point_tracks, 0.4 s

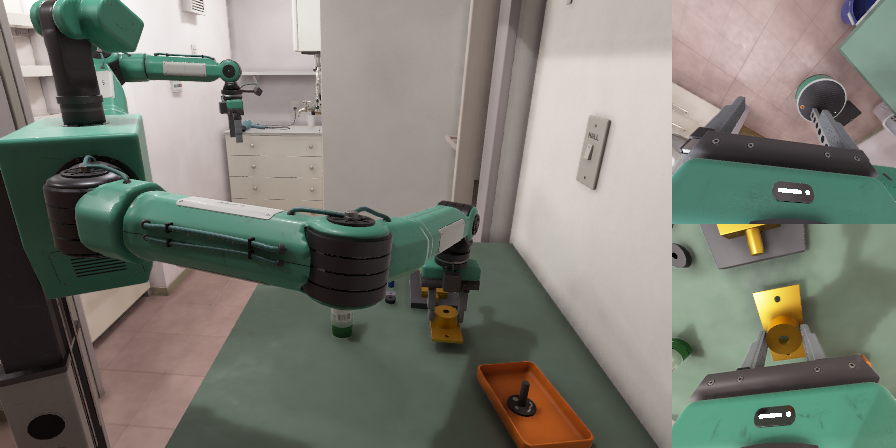R 229 189 870, 1 94 35, 99 4 -14, 48. L -340 -299 1421, 1 93 36, 38 33 -86, 110. Base. Camera 1546, -1 -93 -36
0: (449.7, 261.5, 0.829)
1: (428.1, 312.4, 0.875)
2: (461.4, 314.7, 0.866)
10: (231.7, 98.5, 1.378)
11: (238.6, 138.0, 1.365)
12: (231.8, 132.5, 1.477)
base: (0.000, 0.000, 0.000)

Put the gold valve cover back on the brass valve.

0: (451.5, 222.9, 0.817)
1: (432.0, 276.7, 0.863)
2: (460.8, 278.4, 0.855)
10: (231.4, 98.4, 1.377)
11: (238.2, 138.0, 1.364)
12: (231.6, 132.4, 1.477)
